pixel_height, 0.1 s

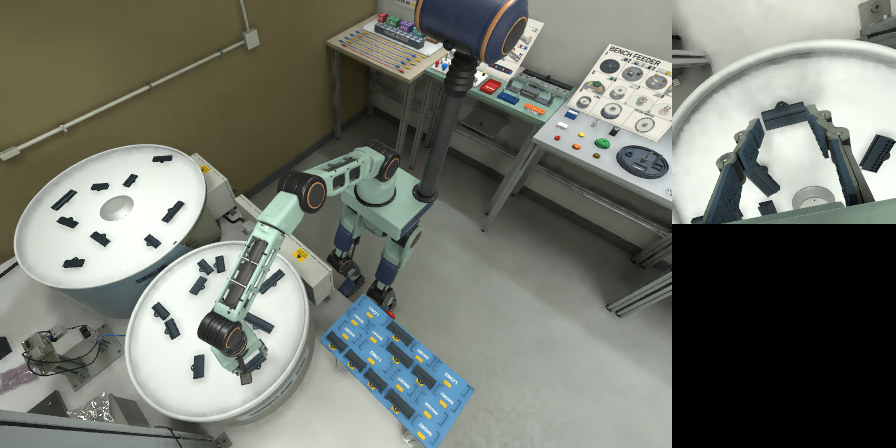R -258 957 209, 0 100 1, -74 0 -67, 58. Base. Camera 1011, -2 82 57, 100 3 0

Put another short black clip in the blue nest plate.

R251360043500500500516 B500500500
